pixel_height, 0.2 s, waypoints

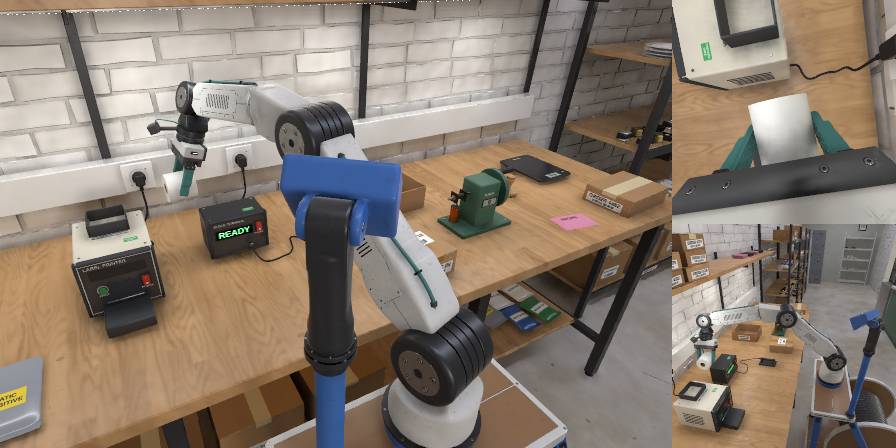R -397 498 1022, -29 94 -18, -52 0 85, 70. Camera 699, 1 51 86, 100 -1 0

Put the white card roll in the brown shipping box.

R196179209501508500490
